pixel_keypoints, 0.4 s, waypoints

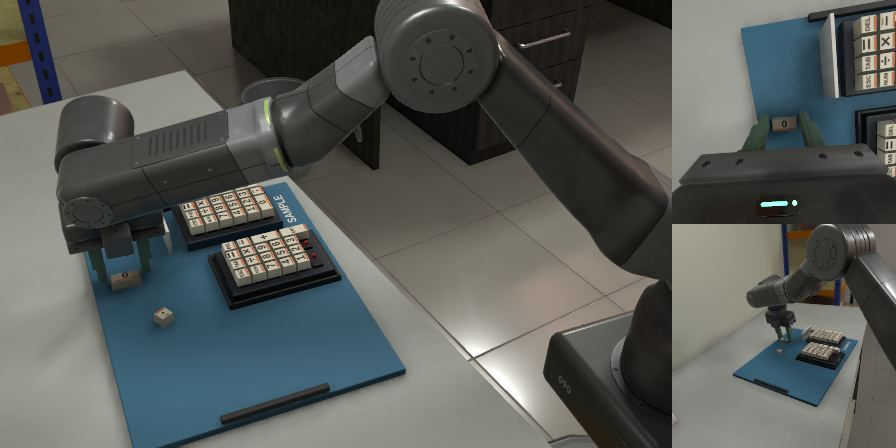R -267 53 1013, -8 63 78, 95 -20 26, 42. Base. Camera 685, -1 -80 -60

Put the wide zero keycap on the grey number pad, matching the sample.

R275470500267569502309555499
